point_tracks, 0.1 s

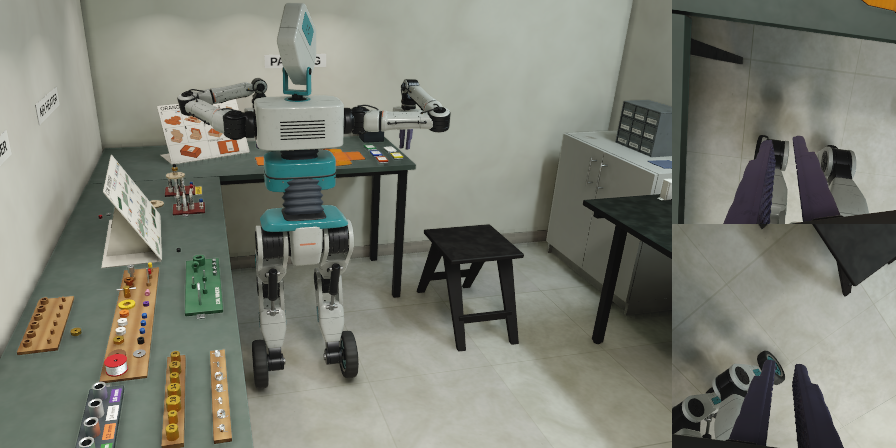R 304 -344 2636, -6 94 33, 83 23 -51, 19. L -329 -348 2629, -1 92 39, 88 -18 44, 20. Base. Camera 899, 1 -92 -39
0: (406.4, 118.0, 2.597)
1: (399.9, 144.4, 2.646)
2: (407.7, 145.8, 2.626)
10: (259.4, 117.2, 2.582)
11: (264.7, 143.6, 2.638)
12: (256.2, 144.7, 2.621)
base: (0.000, 0.000, 0.000)

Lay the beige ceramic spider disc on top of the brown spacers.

0: (406.5, 118.0, 2.596)
1: (399.9, 144.5, 2.646)
2: (407.8, 145.9, 2.626)
10: (259.4, 117.2, 2.582)
11: (264.7, 143.6, 2.638)
12: (256.3, 144.6, 2.620)
base: (0.043, -0.001, -0.001)
